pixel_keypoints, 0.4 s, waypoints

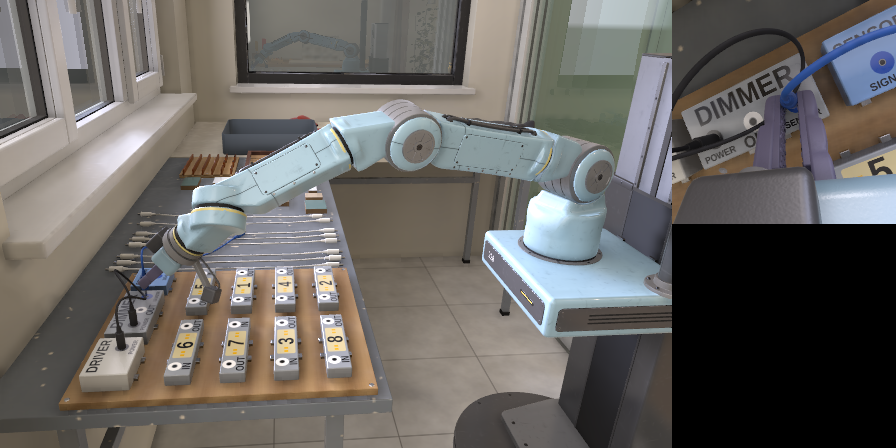R -320 95 895, -71 59 37, 17 -37 91, 10. Camera 500, 2 -93 -37

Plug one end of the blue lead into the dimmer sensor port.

R351522496305589501310580491
